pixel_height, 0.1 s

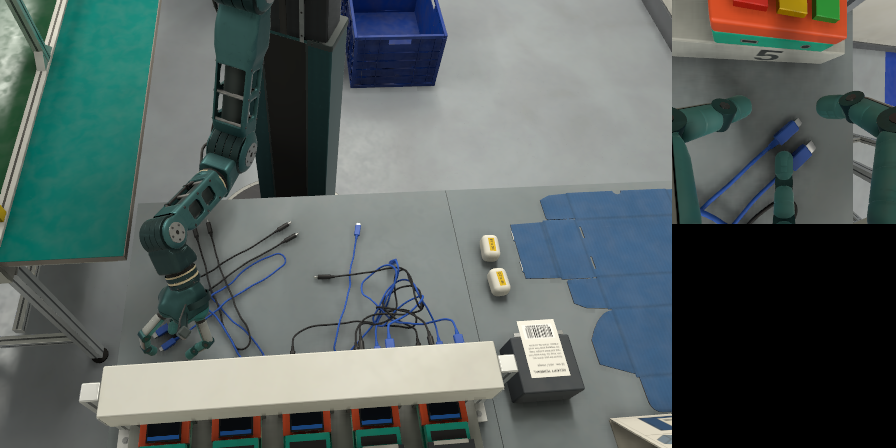R -281 1055 360, -31 84 -46, -90 -10 42, 64, tips 0 -40 148, 35 20 147, -35 20 147. Base. Camera 1086, 4 85 52, 100 -4 0

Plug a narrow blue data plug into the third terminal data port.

R168338027500500500500t500500500i500500501m500500500 B500500500
